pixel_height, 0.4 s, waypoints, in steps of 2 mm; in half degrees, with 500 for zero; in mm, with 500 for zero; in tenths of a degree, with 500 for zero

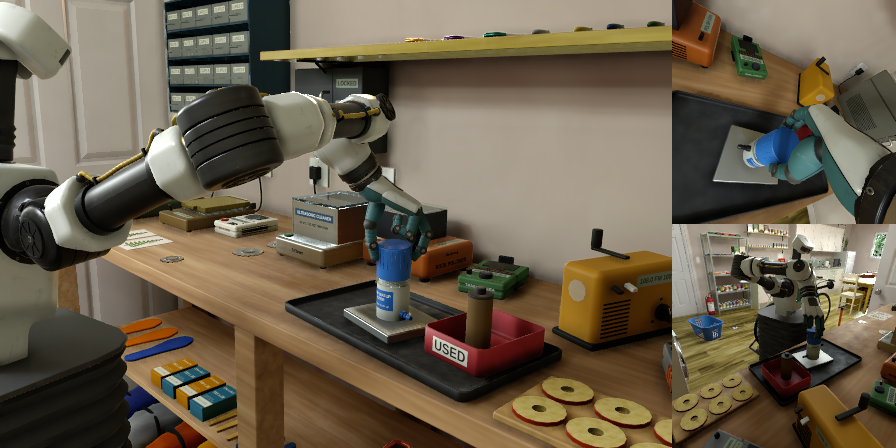R 100 269 986, 0 100 0, 98 0 22, 50, tips 14 14 124, 24 80 125, 6 79 125, -10 43 56, -22 41 51. Base. Camera 1307, 0 22 98, 100 -1 0

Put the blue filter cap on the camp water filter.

R392251519500544501485t502528494i498487498m500489497r501500500l501500501 B500500500
